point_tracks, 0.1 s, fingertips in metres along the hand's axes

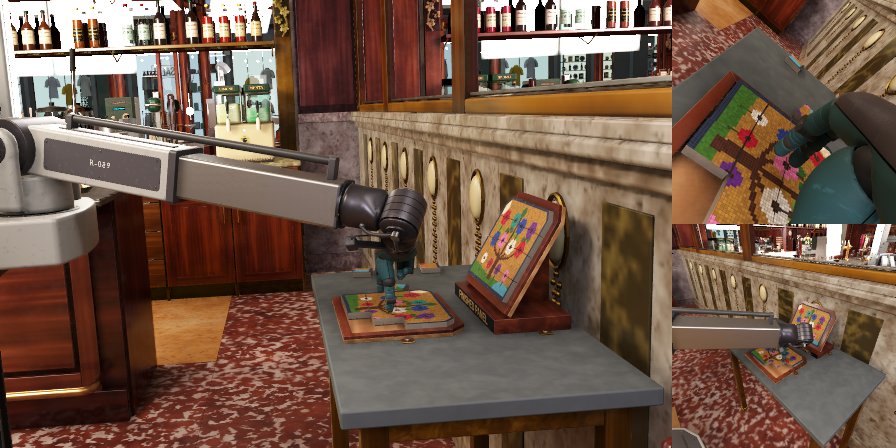R 96 133 1345, 3 93 36, -5 -36 93, 61, tips 15 7 122, 23 83 123, 6 83 123, -8 29 70, -17 30 61. Base. Camera 410, -4 -99 -16
0: (385.7, 234.6, 1.303)
1: (388.6, 303.5, 1.308)
2: (383.6, 284.2, 1.383)
3 thumb: (0.015, 0.007, 0.122)
4 index: (0.023, 0.083, 0.123)
5 middle: (0.006, 0.083, 0.123)
6 ring: (-0.008, 0.029, 0.070)
7 little: (-0.017, 0.030, 0.061)
base: (0.000, 0.000, 0.000)

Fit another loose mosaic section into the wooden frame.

0: (391.1, 222.5, 1.350)
1: (389.7, 290.0, 1.350)
2: (393.0, 271.4, 1.431)
3 thumb: (0.015, 0.006, 0.122)
4 index: (0.023, 0.087, 0.123)
5 middle: (0.006, 0.088, 0.123)
6 ring: (-0.009, 0.030, 0.073)
7 little: (-0.017, 0.031, 0.067)
